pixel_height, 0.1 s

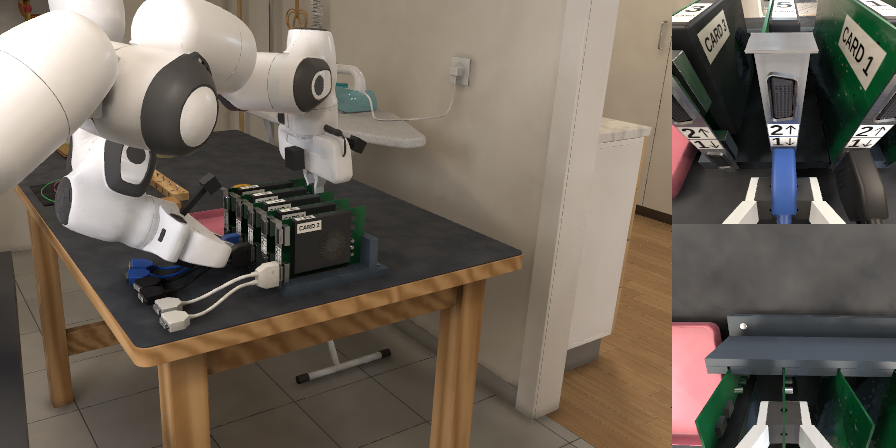R -29 358 1249, 5 100 5, 54 2 -84, 1. L -185 434 1141, 76 42 50, 54 2 -84, 14. Camera 475, 1 32 95, 100 -3 0

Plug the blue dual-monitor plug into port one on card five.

R314187116500500500499 L219243043500500499486
